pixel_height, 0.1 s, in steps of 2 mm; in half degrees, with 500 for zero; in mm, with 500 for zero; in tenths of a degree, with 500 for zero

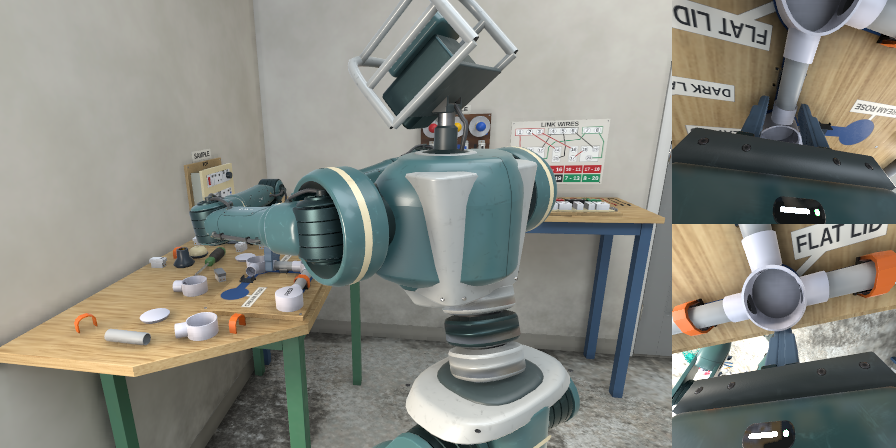R -38 396 1014, 0 100 0, 20 0 98, 0. L -192 397 1046, -3 99 -13, -20 -14 -97, 42. Base. Camera 1277, -1 26 96, 100 4 0

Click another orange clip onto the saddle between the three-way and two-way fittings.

R326259450500500500500 L271256451500500500500 B500500500
